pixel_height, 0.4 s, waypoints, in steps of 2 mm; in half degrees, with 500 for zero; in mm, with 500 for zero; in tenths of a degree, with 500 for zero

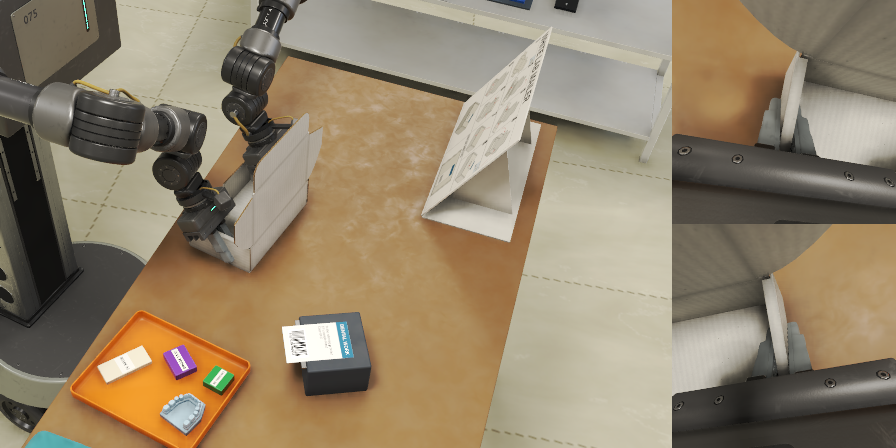R -116 1219 1098, 47 85 -25, -45 -1 -89, 10. L -11 1219 1292, 45 86 -23, -47 1 -88, 9. Base. Camera 2067, 5 71 70, 100 -7 0

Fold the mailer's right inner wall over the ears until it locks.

R229250428498500499497 L287187424498501498491
